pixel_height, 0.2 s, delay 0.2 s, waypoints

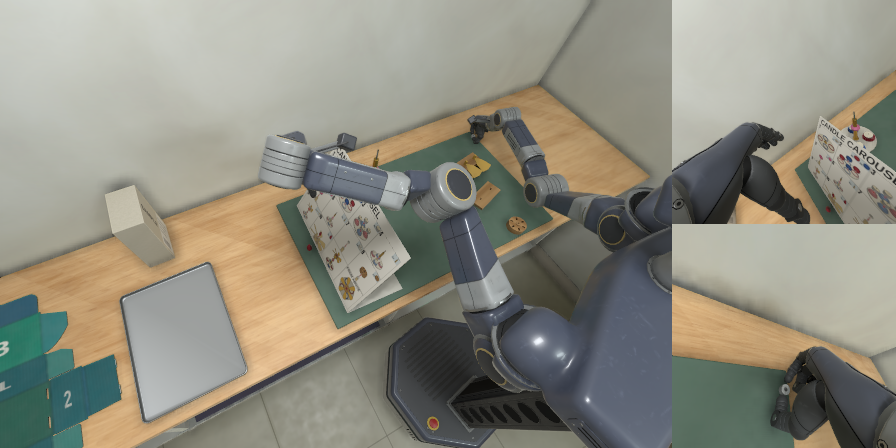R 602 974 1005, 1 100 0, 1 0 100, 10, tips 17 30 106, 17 65 107, 6 44 74, -10 41 66, -22 39 59. L -43 563 471, 17 97 15, 28 10 -96, 96, tips 15 12 123, 21 -106 124, 4 -106 125, -13 -107 122, -28 -104 102. Base. Camera 981, 3 86 51, 100 -4 0

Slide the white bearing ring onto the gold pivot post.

R472137007500500502495t500502500i500494500m501500500r500500500l501500499 L305168418500500500500 B500500500
